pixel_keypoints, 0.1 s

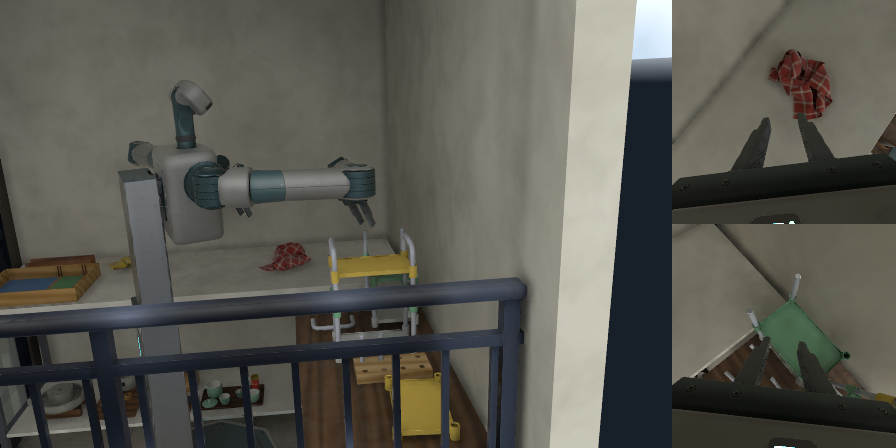R 114 -8 2209, 39 71 58, 72 16 -68, 46. L -406 -49 2619, 33 77 55, 75 14 -65, 46. Base. Camera 972, -5 -96 -27

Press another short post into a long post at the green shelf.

R519466466525500467538505465 L397450500414483500404481500 B500500500
